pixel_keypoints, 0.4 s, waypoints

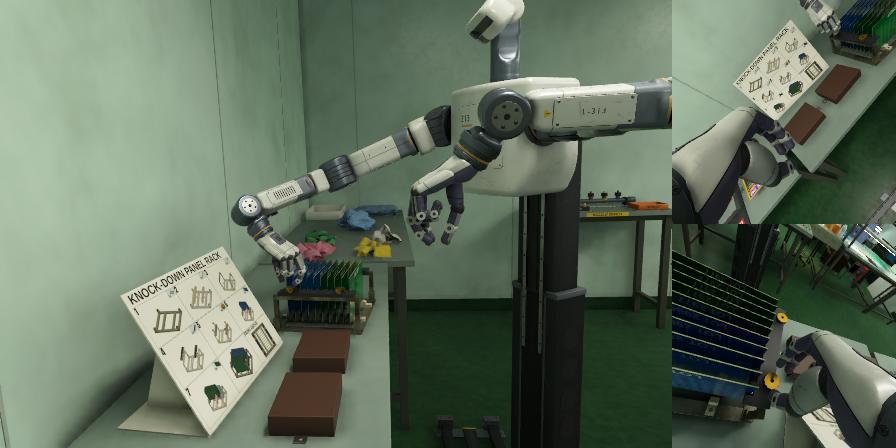R -130 152 1347, 7 95 29, 90 6 -43, 32, tips 15 23 124, 23 70 125, 6 70 125, -10 40 66, -21 39 60. L 171 20 817, 5 98 17, 91 3 -42, 11, tips 15 -34 124, 24 -60 126, 7 -60 126, -10 -40 66, -22 -39 59. Base. Camera 1336, -5 -99 -16

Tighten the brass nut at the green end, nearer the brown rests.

R447492492443553494461556491t500500500i500500500m499501500r500500500l500501500 L599410500611517499590516501t500501500i500499500m500500500r500500500l501499500
